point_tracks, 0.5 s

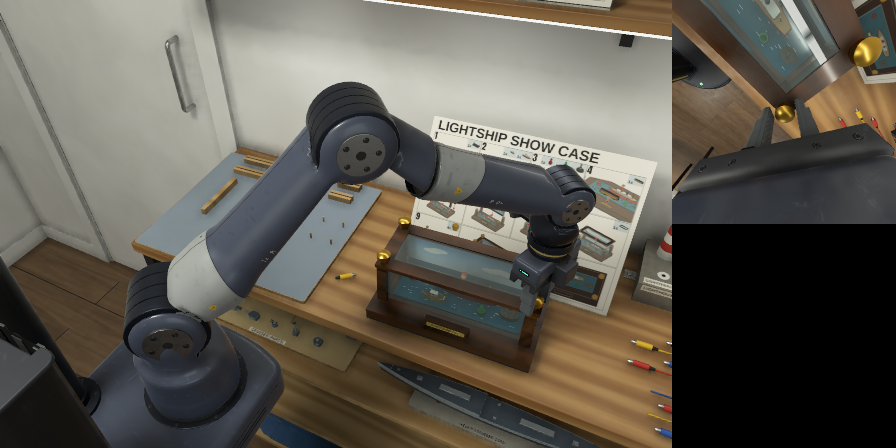R 333 129 941, 6 75 65, 78 -45 44, 33. Base. Camera 877, -6 -75 -66
0: (547.6, 247.8, 0.863)
1: (524.2, 308.0, 0.929)
2: (543.9, 291.9, 0.953)
base: (0.000, 0.000, 0.000)

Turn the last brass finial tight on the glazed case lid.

0: (548.0, 248.5, 0.862)
1: (534.6, 304.9, 0.934)
2: (533.8, 295.8, 0.949)
